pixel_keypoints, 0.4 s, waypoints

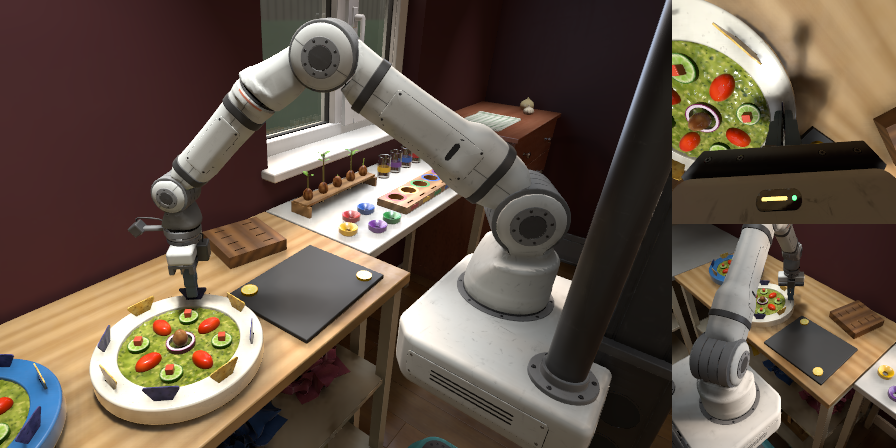R -300 137 894, -2 89 45, -11 -45 88, 2. Base. Camera 1406, 3 -89 -45

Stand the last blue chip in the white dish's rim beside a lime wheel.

R349521500354610479360584520 B500500500
